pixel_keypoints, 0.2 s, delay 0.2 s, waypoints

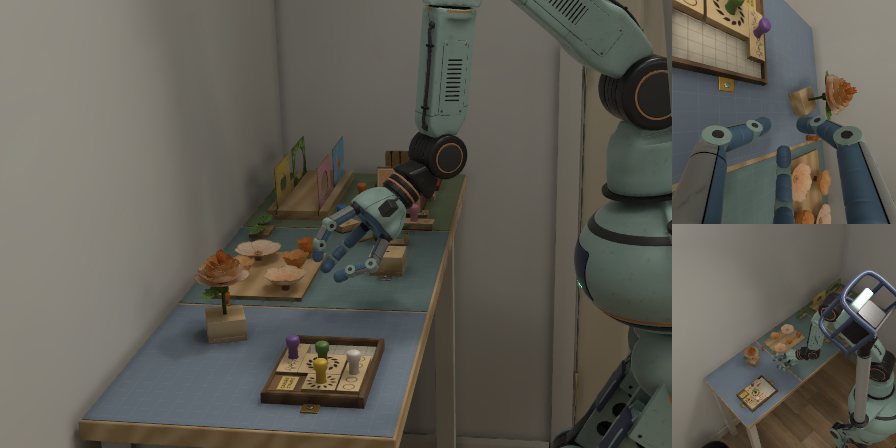R -9 64 1717, -69 71 -13, -67 -57 47, 35, tips 0 -25 147, 22 12 147, -22 12 146. Base. Camera 1502, -4 -95 -32

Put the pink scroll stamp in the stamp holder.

R553453551515544554492512555i500500500m499501499 B500500500
